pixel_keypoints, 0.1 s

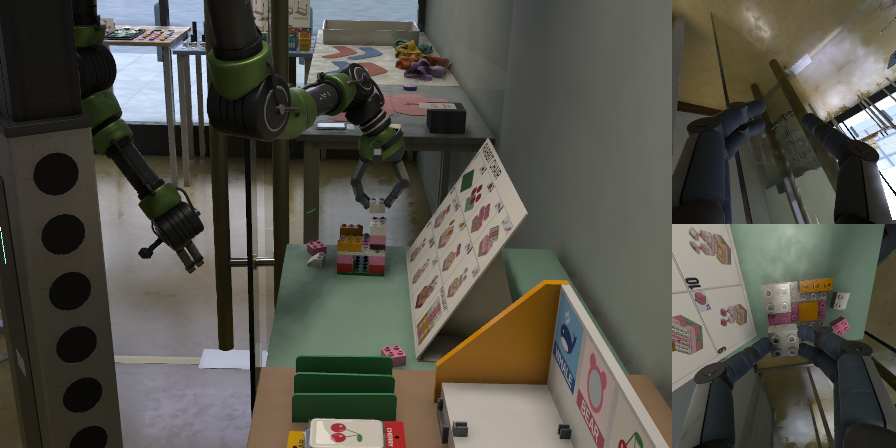R 84 -48 1555, -5 93 37, -100 -7 4, 25, tips 0 -21 144, 12 21 146, -12 21 146. L -337 69 1720, 7 49 87, -66 -63 41, 41, tips 0 29 145, 12 -28 147, -12 -28 147. Base. Camera 1436, 2 -93 -37

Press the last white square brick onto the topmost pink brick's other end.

R546387516549472517534470516t500530485i500473488m500472488 L335505500340531501358559499t500500500i500499500m500499500 B500500500
